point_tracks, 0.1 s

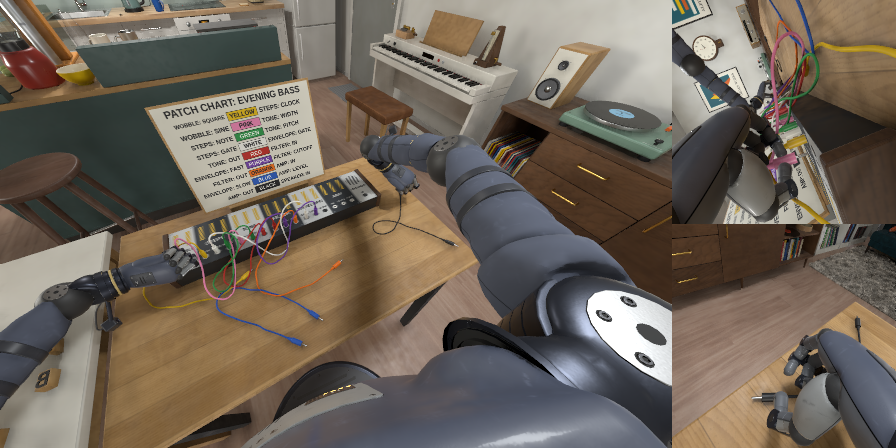R 248 -140 831, 23 31 92, 83 44 -35, 10, tips 17 29 107, 18 65 108, 6 43 74, -10 41 66, -21 39 60. L -396 77 599, 11 -49 87, -99 -9 8, 1, tips 17 -35 106, 19 -56 108, 6 -45 63, -10 -43 56, -22 -42 50. Base. Camera 605, 0 -63 -78
0: (403.6, 167.9, 0.720)
1: (398.2, 183.8, 0.836)
2: (405.7, 186.9, 0.826)
3: (0.017, 0.029, 0.107)
4: (0.018, 0.065, 0.108)
5: (0.006, 0.043, 0.074)
6: (-0.010, 0.041, 0.066)
7: (-0.021, 0.039, 0.060)
10: (150.1, 284.2, 0.495)
11: (183.6, 251.3, 0.600)
12: (190.8, 252.1, 0.599)
13: (0.017, -0.035, 0.106)
14: (0.019, -0.056, 0.108)
15: (0.006, -0.045, 0.063)
16: (-0.010, -0.043, 0.056)
17: (-0.022, -0.042, 0.050)
base: (0.000, 0.000, 0.000)

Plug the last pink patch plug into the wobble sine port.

0: (403.7, 167.9, 0.720)
1: (398.2, 183.8, 0.836)
2: (405.8, 186.9, 0.826)
7: (-0.022, 0.039, 0.059)
10: (151.7, 284.9, 0.499)
11: (184.9, 252.1, 0.604)
12: (191.9, 252.9, 0.602)
13: (0.019, -0.043, 0.102)
14: (0.021, -0.048, 0.103)
16: (-0.010, -0.042, 0.056)
17: (-0.022, -0.042, 0.051)
